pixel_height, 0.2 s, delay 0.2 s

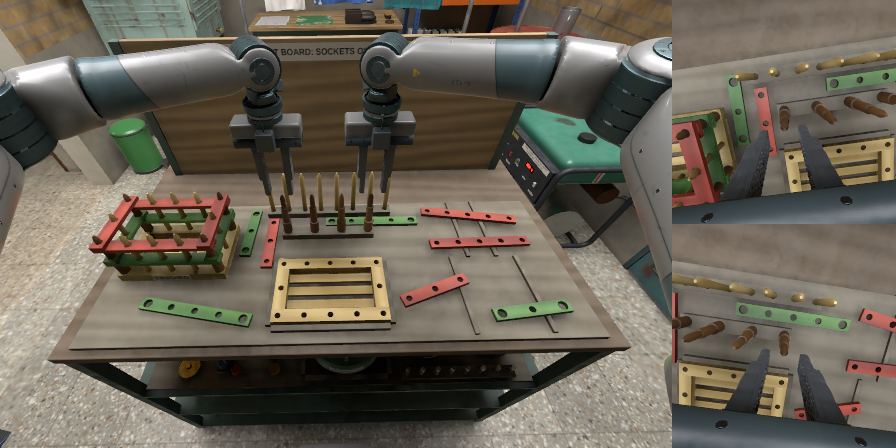R 79 423 513, 0 100 0, 100 0 2, 38. L -132 423 508, 0 100 0, 100 0 2, 38. Base. Camera 604, -1 73 68, 100 1 0

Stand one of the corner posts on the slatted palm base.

R370197142500501499500 L281199143 B500500500
